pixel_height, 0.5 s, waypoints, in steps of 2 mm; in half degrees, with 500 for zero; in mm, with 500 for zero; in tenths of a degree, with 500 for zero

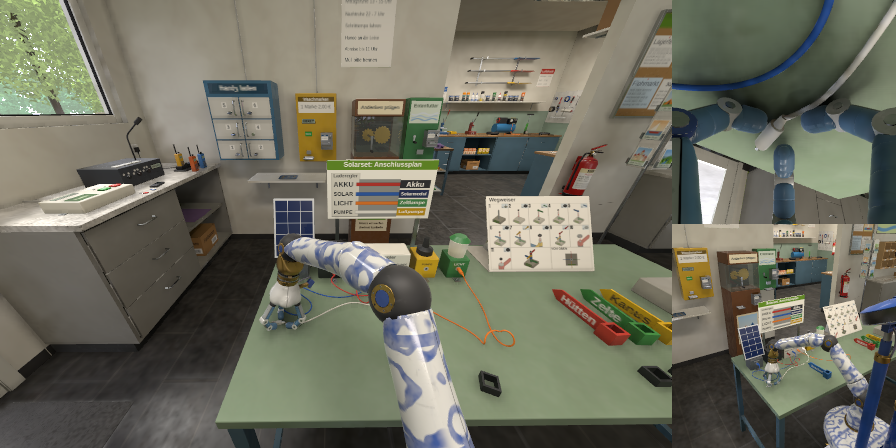R -163 563 461, -19 97 -18, 28 -12 -95, 30, tips 0 -23 132, 20 12 132, -20 11 133. Base. Camera 1328, 0 45 90, 100 0 0

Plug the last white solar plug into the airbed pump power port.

R279320390501510499499t500500500i500500500m500500500
